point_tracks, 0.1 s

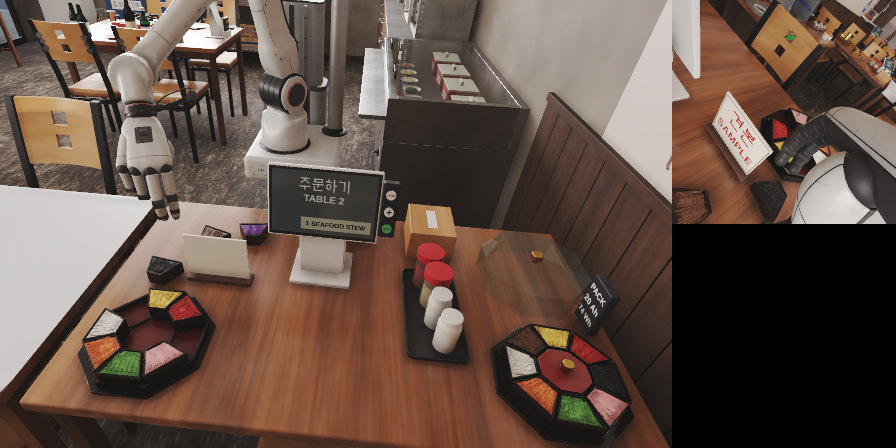R -396 -54 946, -4 79 61, 31 59 -75, 73, tips 22 20 177, 34 114 178, 9 114 178, -14 58 93, -30 56 84. Base. Camera 719, 5 -80 -60
0: (156.4, 154.7, 0.873)
1: (168.2, 189.8, 0.980)
2: (168.1, 211.2, 0.911)
3: (0.022, 0.020, 0.177)
4: (0.034, 0.114, 0.178)
5: (0.009, 0.114, 0.178)
6: (-0.014, 0.058, 0.093)
7: (-0.030, 0.056, 0.084)
base: (0.000, 0.000, 0.000)

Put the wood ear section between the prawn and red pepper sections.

0: (150.5, 160.7, 0.860)
1: (165.5, 196.1, 0.967)
2: (158.5, 217.7, 0.897)
3: (0.022, 0.022, 0.177)
4: (0.034, 0.111, 0.178)
5: (0.009, 0.111, 0.178)
